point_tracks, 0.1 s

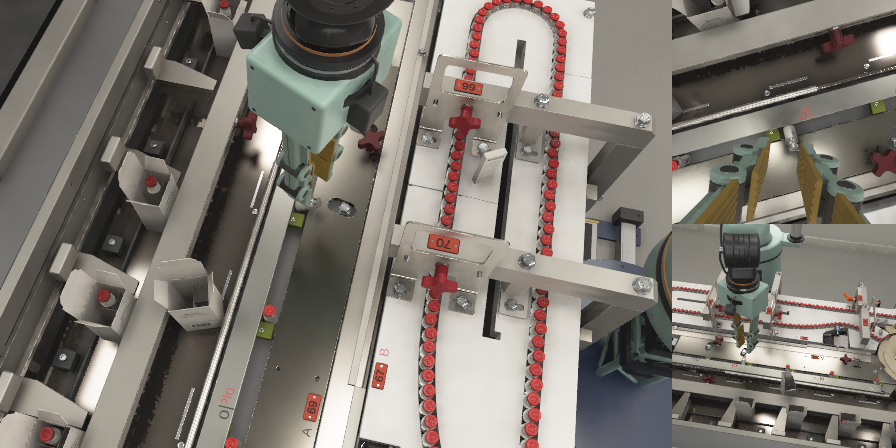R -31 -58 715, -10 40 91, 58 -72 38, 30. Camera 709, 3 -43 -90
0: (315.8, 117.0, 0.606)
1: (295.7, 188.5, 0.706)
2: (321.2, 159.3, 0.725)

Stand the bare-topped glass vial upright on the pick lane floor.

0: (327.4, 123.9, 0.625)
1: (304.1, 194.6, 0.722)
2: (323.6, 163.5, 0.744)
